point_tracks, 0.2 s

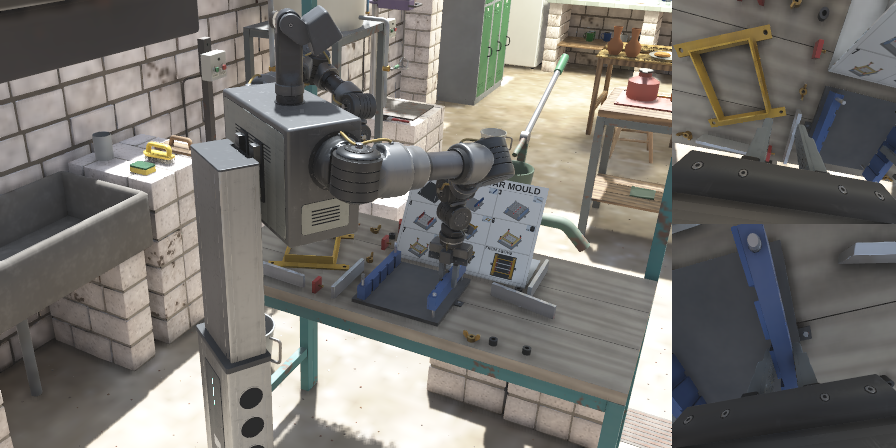R 314 161 1998, -1 90 44, 88 21 -42, 24. L 51 -75 2145, -1 90 43, 88 22 -42, 32. Base. Camera 1933, 1 -90 -43
0: (450.4, 242.3, 1.946)
1: (439.6, 278.4, 2.008)
2: (454.5, 282.3, 1.989)
10: (353.0, 160.7, 2.093)
11: (359.8, 199.9, 2.134)
12: (344.4, 196.4, 2.156)
base: (0.000, 0.000, 0.000)

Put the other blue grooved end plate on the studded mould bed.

0: (449.8, 248.4, 1.953)
1: (443.1, 285.2, 2.010)
2: (449.9, 287.0, 2.001)
10: (352.4, 160.5, 2.092)
11: (359.3, 199.7, 2.133)
12: (344.0, 196.3, 2.155)
